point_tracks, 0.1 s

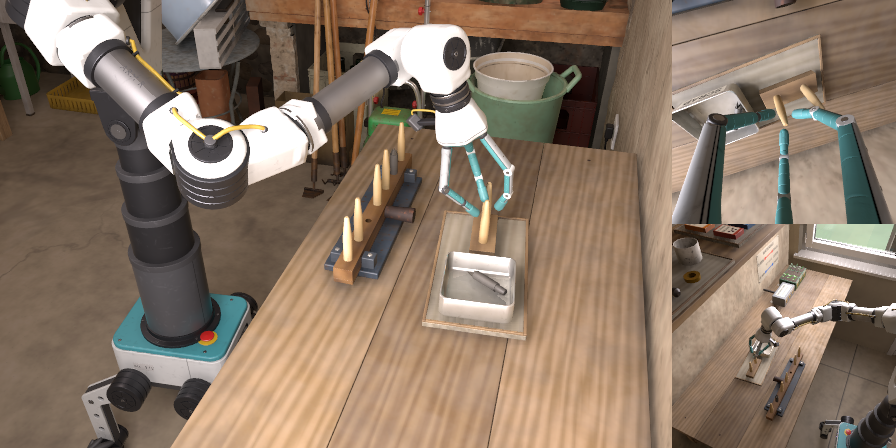R 256 -35 1130, 37 75 55, 83 -54 17, 30, tips 0 -22 200, 18 10 199, -18 11 200. Base. Camera 735, -4 -82 -57
0: (466.3, 145.6, 1.064)
1: (473.3, 210.2, 1.125)
2: (496.0, 194.8, 1.134)
3: (0.000, -0.022, 0.200)
4: (0.018, 0.010, 0.199)
5: (-0.018, 0.011, 0.200)
base: (0.000, 0.000, 0.000)

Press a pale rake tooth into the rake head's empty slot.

0: (465.3, 161.3, 1.080)
1: (472.1, 224.3, 1.142)
2: (495.0, 208.6, 1.151)
4: (0.018, 0.011, 0.200)
5: (-0.019, 0.011, 0.200)
